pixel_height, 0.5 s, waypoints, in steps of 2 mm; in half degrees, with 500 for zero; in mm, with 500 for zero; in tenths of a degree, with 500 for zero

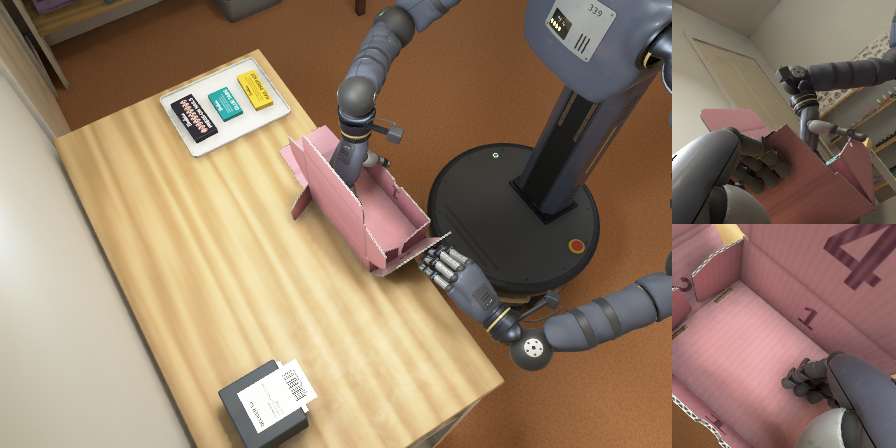R 63 1070 670, 44 89 13, -61 40 -69, 90, tips 15 -6 124, 21 98 125, 4 100 126, -13 99 122, -28 98 106. L 188 1042 469, -56 58 60, 39 82 -43, 55, tips 15 -12 124, 21 -83 126, 4 -81 125, -12 -82 121, -27 -84 109. Base. Camera 1891, -1 88 47, 100 1 0

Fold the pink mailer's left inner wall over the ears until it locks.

R369186402502499496485t500509502i500496501m500499500r500495500l500497501 L415245431501510499502t500501500i500499500m500498500r500500500l500499500 B500500500
